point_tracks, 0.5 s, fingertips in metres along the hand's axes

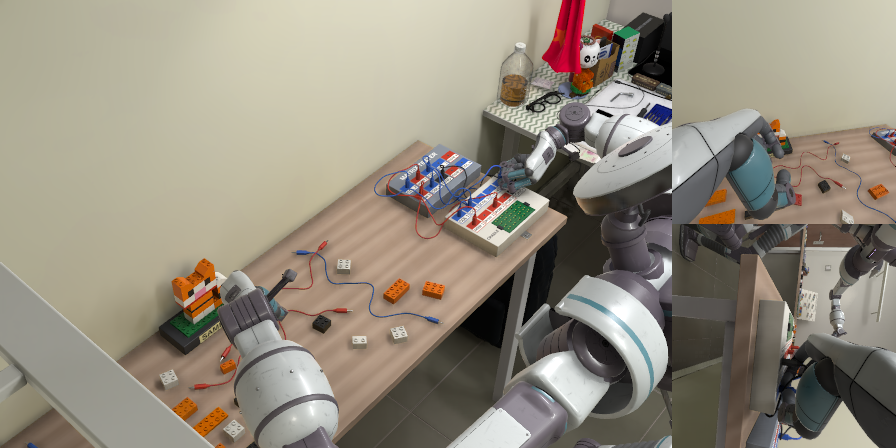R 431 -121 2337, -86 28 43, -20 60 -77, 0, tips 21 46 132, 29 69 137, 9 56 79. L -132 156 1717, 40 30 87, 74 45 -50, 10, tips 24 -37 134, 26 -80 135, 8 -54 93. Camera 1560, -1 -73 -68
0: (539.7, 163.7, 2.285)
1: (496.9, 175.5, 2.345)
2: (496.5, 179.8, 2.329)
3 thumb: (0.021, 0.046, 0.132)
4 index: (0.029, 0.069, 0.137)
5 middle: (0.009, 0.056, 0.079)
10: (237.2, 288.0, 1.613)
11: (272.8, 306.3, 1.710)
12: (262.1, 298.7, 1.725)
13 thumb: (0.024, -0.037, 0.134)
14 index: (0.026, -0.080, 0.135)
15 middle: (0.008, -0.054, 0.093)

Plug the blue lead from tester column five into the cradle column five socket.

0: (539.9, 162.7, 2.282)
1: (497.0, 174.6, 2.342)
2: (496.6, 178.8, 2.327)
3 thumb: (0.024, 0.043, 0.133)
4 index: (0.027, 0.072, 0.134)
5 middle: (0.009, 0.055, 0.089)
10: (237.0, 287.1, 1.615)
11: (272.7, 305.6, 1.711)
12: (261.9, 297.9, 1.726)
13 thumb: (0.024, -0.036, 0.134)
